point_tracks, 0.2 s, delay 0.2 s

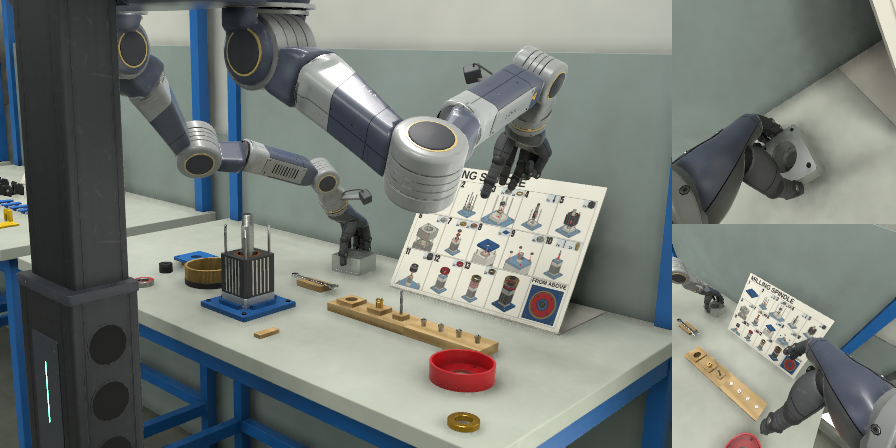R 270 -63 1328, -31 87 38, 49 -19 85, 96, tips 15 -12 123, 24 106 124, 6 106 126, -10 41 66, -22 39 59. L 43 78 1910, -2 98 22, -58 17 -80, 74, tips 15 -3 125, 21 -92 126, 4 -93 125, -12 -92 121, -27 -89 109. Base. Camera 1382, 1 -98 -22
0: (525.1, 118.9, 1.283)
1: (485.1, 190.6, 1.279)
2: (507.3, 180.1, 1.378)
3: (0.015, -0.012, 0.123)
4: (0.024, 0.106, 0.124)
5: (0.006, 0.106, 0.126)
6: (-0.010, 0.041, 0.066)
7: (-0.022, 0.039, 0.059)
10: (353.9, 206.4, 1.883)
11: (341.6, 259.3, 1.872)
12: (363.6, 251.4, 1.947)
13: (0.015, -0.003, 0.125)
14: (0.021, -0.092, 0.126)
15: (0.004, -0.093, 0.125)
16: (-0.012, -0.092, 0.121)
17: (-0.027, -0.089, 0.109)
base: (0.000, 0.000, 0.000)

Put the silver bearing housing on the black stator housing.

0: (525.2, 118.9, 1.283)
1: (485.2, 190.7, 1.279)
2: (507.4, 180.1, 1.377)
4: (0.024, 0.106, 0.125)
7: (-0.021, 0.040, 0.059)
10: (354.1, 191.7, 1.876)
11: (343.7, 244.3, 1.871)
12: (362.3, 237.9, 1.934)
13: (0.016, -0.035, 0.122)
14: (0.020, -0.076, 0.126)
15: (0.004, -0.082, 0.124)
16: (-0.012, -0.087, 0.121)
